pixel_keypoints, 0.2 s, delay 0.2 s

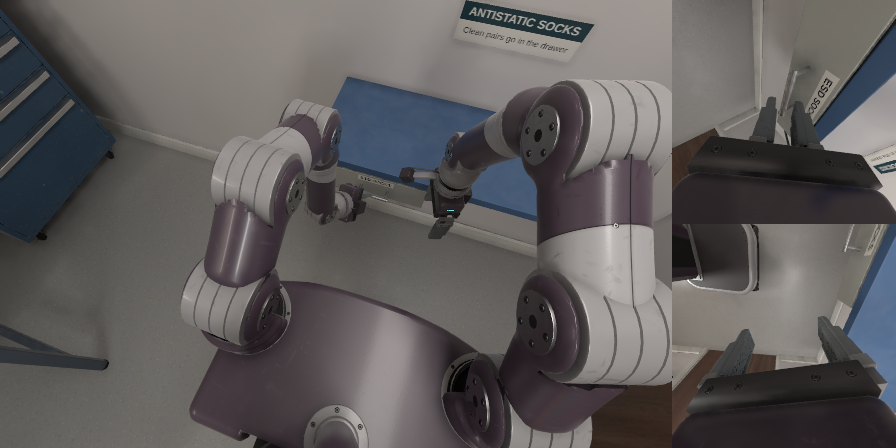R 226 -20 753, 0 46 89, 4 -89 46, 90. L 85 -72 959, 54 -16 83, 23 -92 -32, 24. Base. Camera 1565, 0 -45 -89

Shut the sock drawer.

R612442500 L493483434518465440515486441 B500500500
